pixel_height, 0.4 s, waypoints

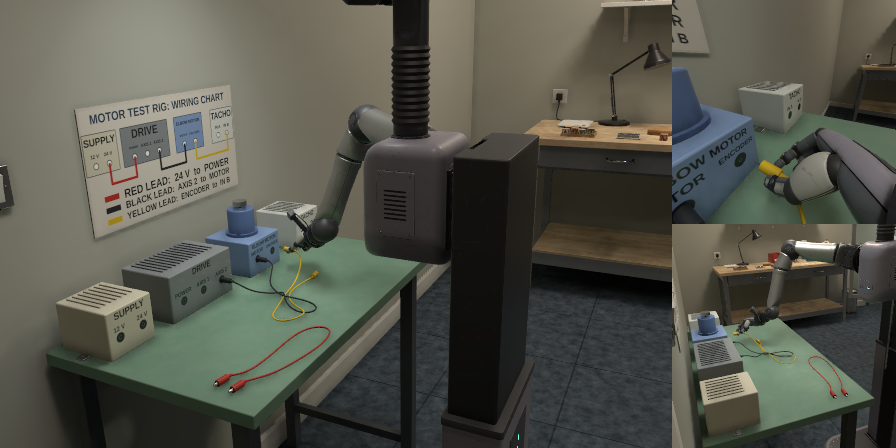R -144 601 1685, -72 64 27, 35 0 94, 4, tips 14 27 104, 13 51 105, 6 37 56, -9 35 50. Base. Camera 660, -1 30 95, 100 3 0

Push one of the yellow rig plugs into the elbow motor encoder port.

R286251049500499500496t500504499i501496499m500500500r500500500 B500500500
